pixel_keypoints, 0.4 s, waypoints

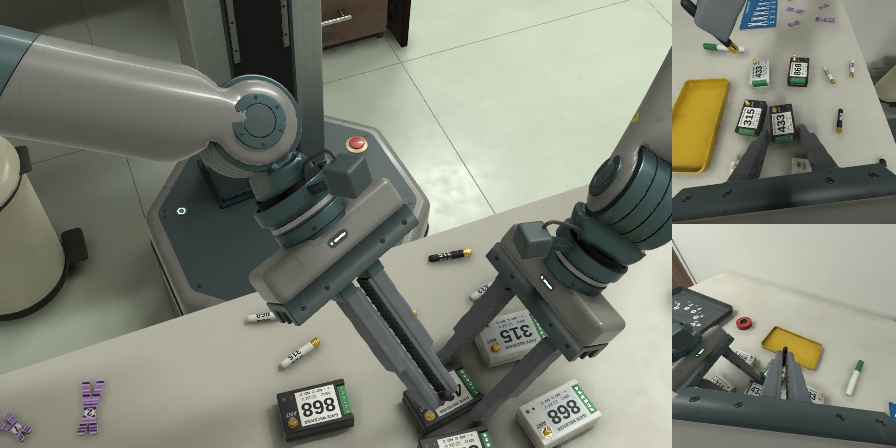R 79 134 663, 57 80 19, -73 60 -33, 7. L 132 160 820, -50 71 50, -48 -71 52, 56. Camera 1582, -1 -59 -81

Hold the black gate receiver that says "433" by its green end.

R512569500603729498586752502 L700621503
